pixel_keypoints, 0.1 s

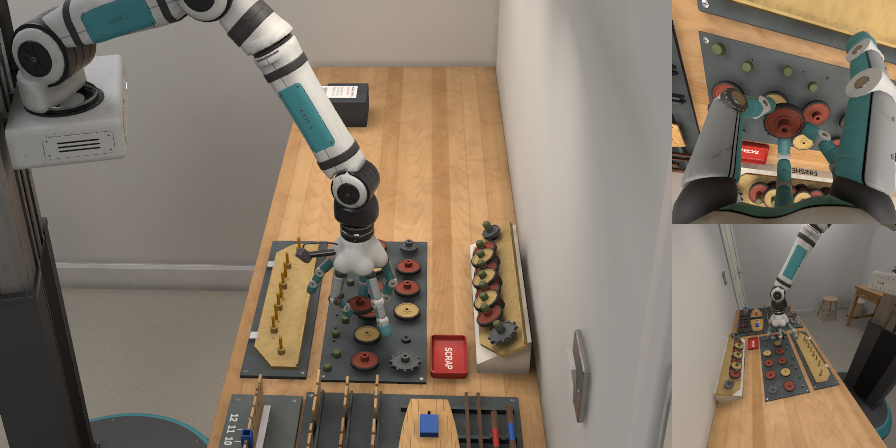R 44 145 1872, 4 85 52, 72 -39 58, 45, tips 0 -30 145, 96 -31 141, 18 25 146, -18 25 146, -96 -31 143. Base. Camera 1173, -4 -85 -52

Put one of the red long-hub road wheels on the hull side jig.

R494530507484619511507605502t500520490i494502503m490485492r511485492l496499497
